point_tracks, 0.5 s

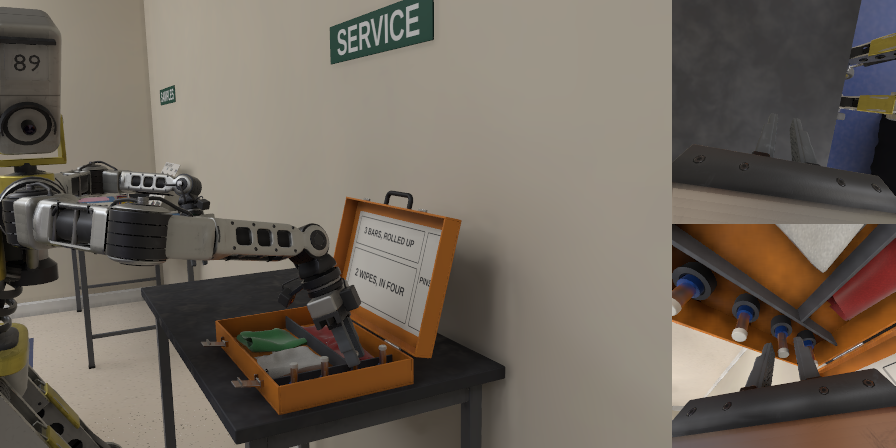R 32 225 1067, 39 92 5, 24 -16 96, 28. L -364 98 1650, 19 96 -18, -91 11 -40, 19. Base. Camera 450, -3 -99 -16
0: (326.0, 290.3, 1.060)
1: (350.5, 359.1, 1.044)
2: (356.5, 349.0, 1.090)
10: (191.4, 216.5, 1.671)
11: (190.9, 260.9, 1.642)
12: (205.4, 259.0, 1.657)
base: (0.000, 0.000, 0.000)

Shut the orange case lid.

0: (324.0, 285.3, 1.060)
1: (348.5, 354.0, 1.044)
2: (354.5, 344.1, 1.089)
